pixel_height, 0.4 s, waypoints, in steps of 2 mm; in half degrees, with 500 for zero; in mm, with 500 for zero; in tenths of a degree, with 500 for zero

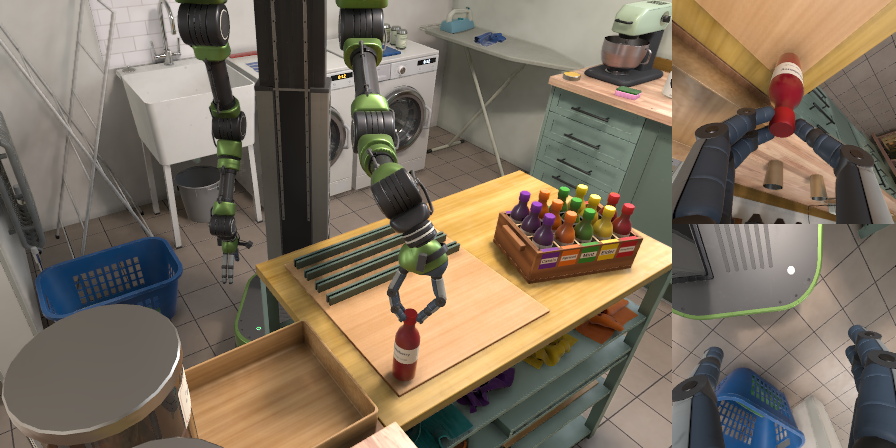R -372 1218 1500, -1 100 -9, -7 -9 -99, 126, tips 0 -75 146, 12 74 147, -12 74 147. L 155 689 718, -13 94 -31, 95 4 -30, 17, tips 0 17 144, 12 -18 147, -12 -16 147. Base. Camera 1731, 1 56 83, 100 -1 0

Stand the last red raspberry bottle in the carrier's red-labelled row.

R232267257499500500500i500500500m500500500 L417263581498500500485t500478490i500521492m500518493 B500501500
